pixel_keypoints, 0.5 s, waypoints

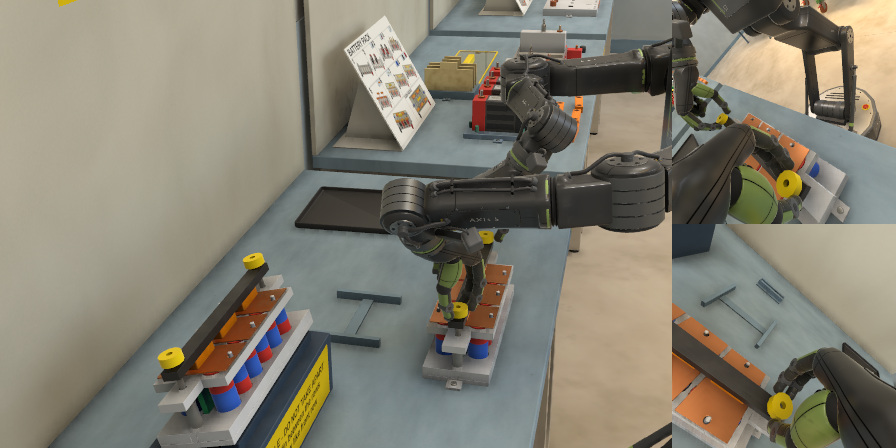R 265 19 1655, 5 91 40, -97 -6 24, 27, tips 14 26 124, 24 68 125, 6 68 124, -10 41 56, -22 41 52. L 186 125 1422, 4 91 41, -70 32 -64, 28, tips 14 -25 124, 24 -67 125, 6 -67 125, -10 -41 57, -22 -42 51. Base. Camera 822, -4 -91 -40

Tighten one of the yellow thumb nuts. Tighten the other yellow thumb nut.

R649419499658507513638521486t500495500i500504500m501505500r500499506l501499505 L622515500627635492616609507t500504500i500495500m501495500r500501507l501502506 B500500500
